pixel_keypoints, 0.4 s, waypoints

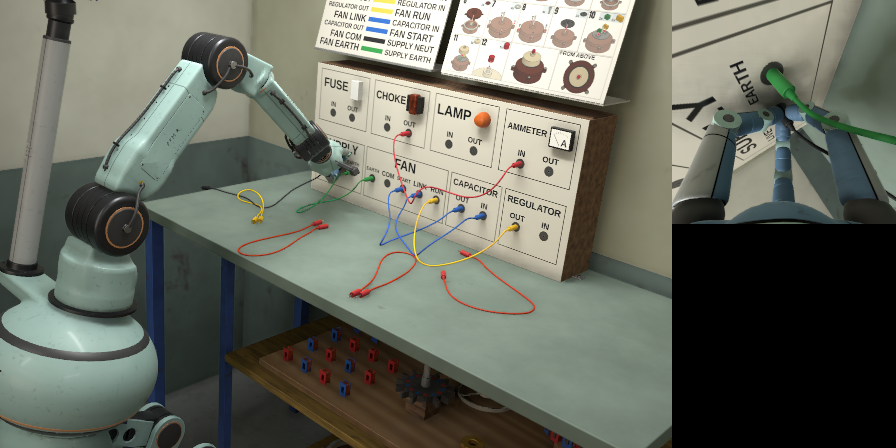R -2 -151 2031, 24 17 96, -84 53 12, 5, tips 0 -10 142, 10 5 145, -11 5 145. Base. Camera 630, 7 -94 -34

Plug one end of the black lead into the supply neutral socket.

R487396500501412500495417500t500501499i497498498m503498498 B500500500
